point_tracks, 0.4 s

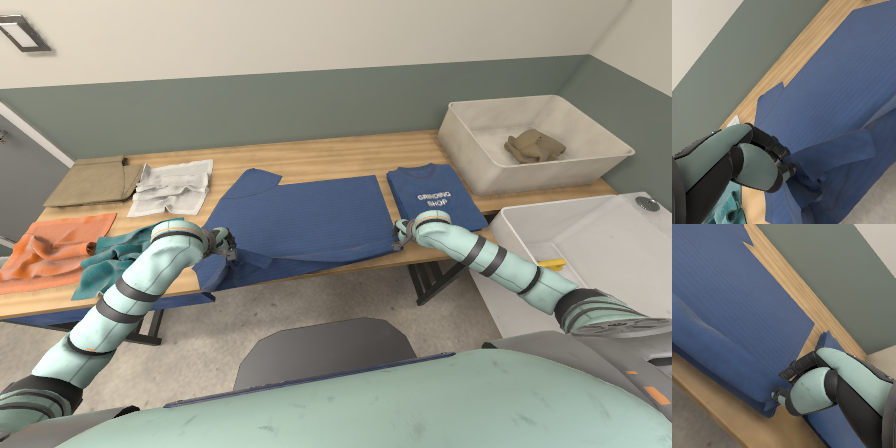R 196 55 704, 1 65 76, -14 -75 64, 0, tips 16 40 102, 19 52 106, 3 45 104. L -283 77 599, 1 65 76, 14 75 -64, 0, tips 16 -40 101, 19 -52 106, 5 -45 104. Base. Head -9 54. Camera 1485, 0 -56 -83
0: (406.4, 214.7, 0.613)
1: (398.4, 243.1, 0.698)
2: (396.4, 238.0, 0.711)
3: (0.016, 0.040, 0.102)
4: (0.019, 0.052, 0.106)
5: (0.003, 0.045, 0.104)
10: (209.7, 222.6, 0.508)
11: (228.8, 254.8, 0.593)
12: (229.9, 248.5, 0.606)
13: (0.016, -0.040, 0.101)
14: (0.019, -0.052, 0.106)
15: (0.005, -0.045, 0.104)
base: (0.000, 0.000, 0.000)
head: (-0.150, 0.951)

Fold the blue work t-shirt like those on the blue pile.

0: (403.5, 210.7, 0.629)
1: (396.8, 240.4, 0.710)
2: (394.8, 235.6, 0.723)
3: (0.019, 0.069, 0.082)
4: (0.016, 0.024, 0.091)
5: (0.005, 0.036, 0.098)
10: (215.6, 209.5, 0.546)
11: (232.2, 243.2, 0.627)
12: (233.4, 237.7, 0.640)
13: (0.018, -0.068, 0.083)
14: (0.016, -0.024, 0.092)
15: (0.004, -0.036, 0.099)
head: (-0.151, 0.950)
